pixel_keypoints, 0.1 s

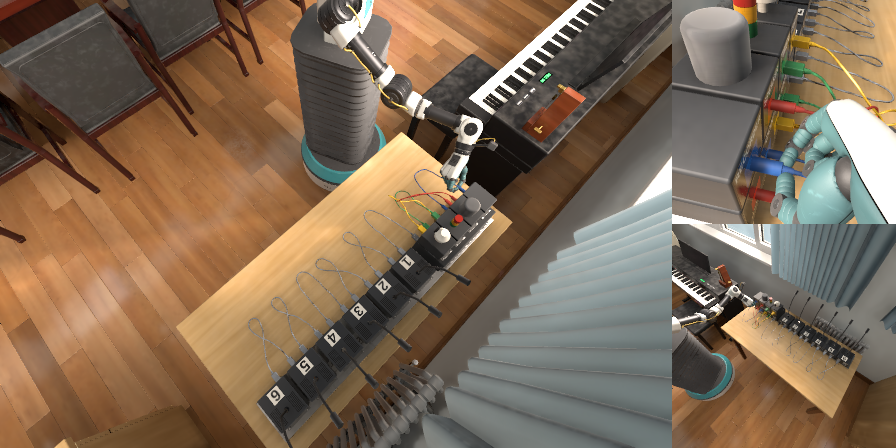R 457 -130 1205, 33 69 65, -79 58 -21, 0, tips 15 36 106, 19 54 108, 7 45 63, -10 43 56, -22 42 51. Base. Camera 1199, 0 -35 -94

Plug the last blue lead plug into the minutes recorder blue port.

R617409499622444501617450499t500497500i500503500m500500501r500500500l501499501 B500500500
